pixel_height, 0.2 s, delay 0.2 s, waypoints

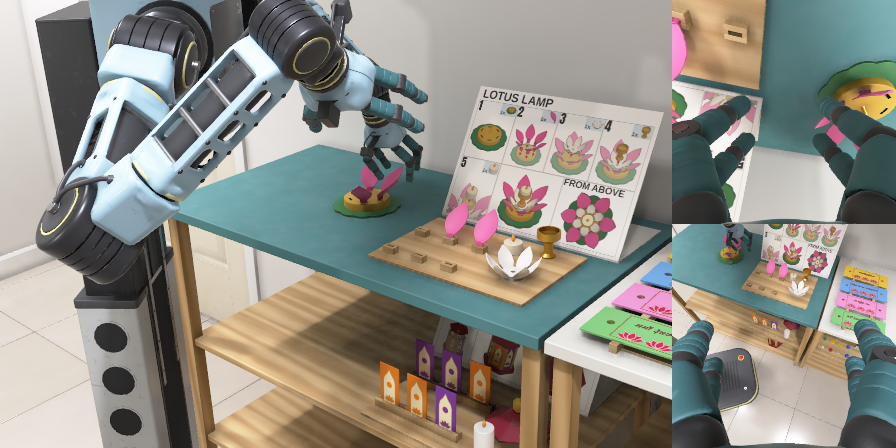R 21 280 1027, 33 57 75, 93 -5 -37, 112, tips 19 -66 131, 19 66 131, -19 66 131, -19 -66 131. L 97 603 1728, 27 92 29, -84 7 53, 53, tips 18 35 131, 19 -35 131, -19 -35 131, -19 35 131. Base. Camera 739, -2 38 92, 100 6 0

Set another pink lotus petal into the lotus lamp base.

R365110459500500500500 L427189118476408449501t500500500i500500500m500500500r500500500 B500500500
